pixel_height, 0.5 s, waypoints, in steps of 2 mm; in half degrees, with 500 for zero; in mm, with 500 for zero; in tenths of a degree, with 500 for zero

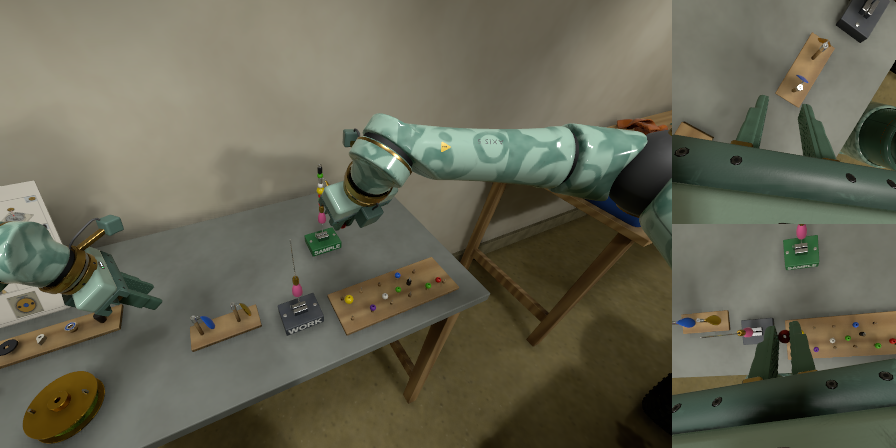R 12 356 412, -24 88 40, 86 0 51, 14. L -345 457 321, 33 89 31, 68 0 -73, 35. Base. Camera 1463, 0 66 75, 100 0 0

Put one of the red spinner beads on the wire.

R291225561500494501495 L147294503 B500500500
